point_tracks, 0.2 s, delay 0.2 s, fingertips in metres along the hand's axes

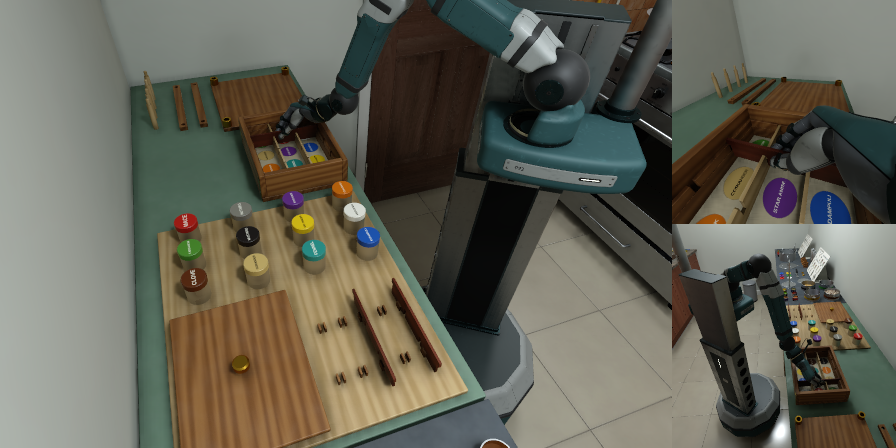R -157 -263 1291, -65 67 37, -29 -67 69, 1, tips 15 39 125, 24 55 126, 7 55 126. Base. Camera 767, 1 -72 -70
0: (306.6, 100.5, 1.247)
1: (281.4, 134.2, 1.284)
2: (279.9, 130.3, 1.298)
3 thumb: (0.015, 0.039, 0.125)
4 index: (0.024, 0.055, 0.126)
5 middle: (0.007, 0.055, 0.126)
base: (0.000, 0.000, 0.000)

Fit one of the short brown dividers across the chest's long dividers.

0: (306.6, 101.3, 1.248)
1: (281.4, 134.9, 1.285)
2: (279.9, 131.1, 1.299)
3 thumb: (0.016, 0.046, 0.123)
4 index: (0.023, 0.053, 0.125)
5 middle: (0.006, 0.054, 0.125)
